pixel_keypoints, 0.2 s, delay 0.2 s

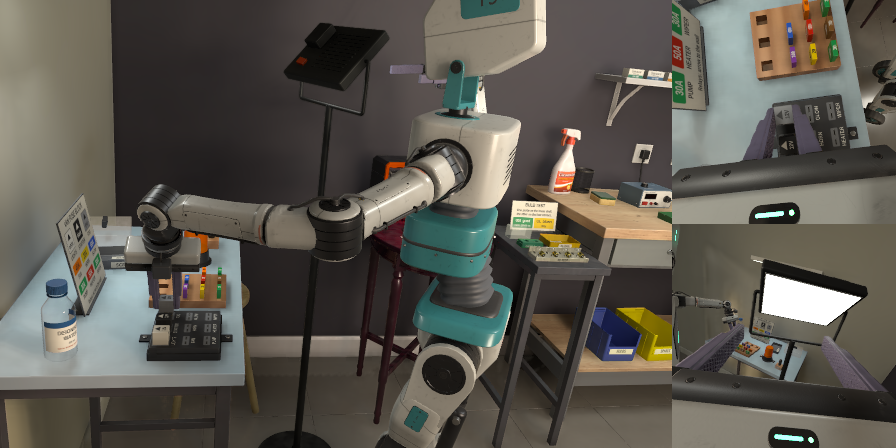R 211 -439 1651, -86 15 -50, -51 -40 76, 128. L -337 153 1123, -17 70 69, 98 4 20, 27. Base. Camera 597, 10 -94 -32

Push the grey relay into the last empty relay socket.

L329567505336624503326625508 B500500500
